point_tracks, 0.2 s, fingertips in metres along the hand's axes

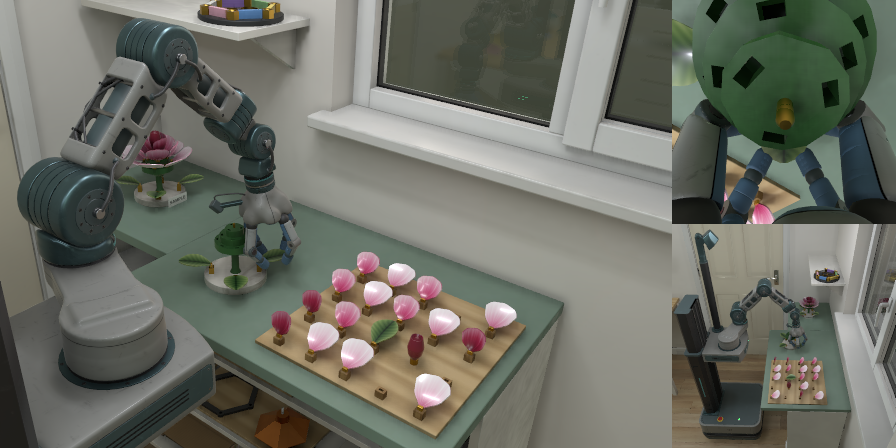R -131 63 1398, 12 86 49, 59 -46 67, 45, tips 0 -32 157, 32 0 158, 0 31 157, -31 0 157. Base. Camera 771, 4 -88 -47
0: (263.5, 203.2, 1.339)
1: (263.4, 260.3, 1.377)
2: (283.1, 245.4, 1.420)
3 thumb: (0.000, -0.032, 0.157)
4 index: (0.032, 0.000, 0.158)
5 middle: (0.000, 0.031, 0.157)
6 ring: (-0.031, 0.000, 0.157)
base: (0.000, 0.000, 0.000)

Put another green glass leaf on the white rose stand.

0: (265.4, 204.3, 1.341)
1: (266.1, 259.7, 1.383)
2: (281.4, 248.4, 1.417)
3 thumb: (0.000, -0.027, 0.155)
4 index: (0.021, -0.002, 0.154)
5 middle: (0.001, 0.023, 0.154)
6 ring: (-0.023, -0.002, 0.154)
